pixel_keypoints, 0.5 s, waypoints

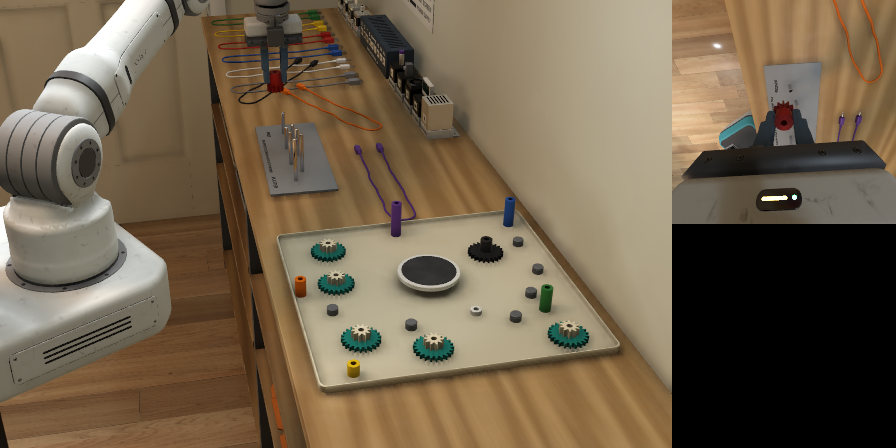R -125 -303 1937, 1 87 50, 98 -10 16, 24. Base. Camera 837, -1 -87 -49

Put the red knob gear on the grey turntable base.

R443223520437306520454305519 B499500500
